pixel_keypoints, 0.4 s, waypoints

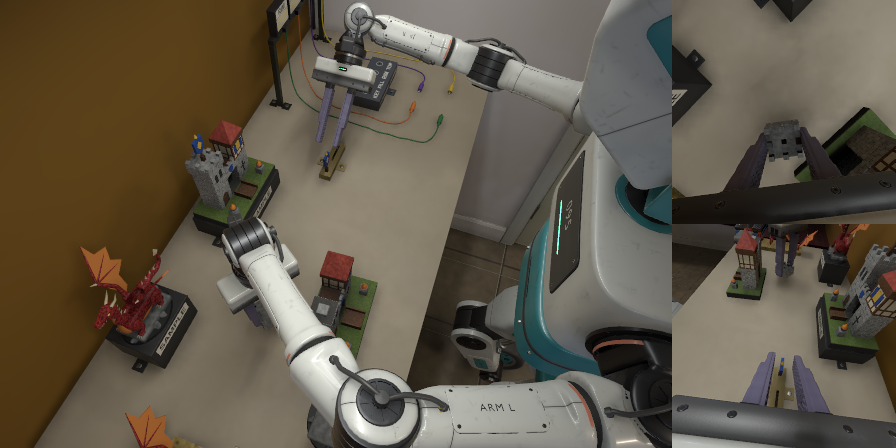R -18 -190 1029, -25 94 22, -94 -30 19, 29. L -128 165 876, -1 54 84, 82 -48 31, 50. Base. Camera 1715, 0 -54 -84

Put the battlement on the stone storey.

R505292500 L437553373455583394436624383
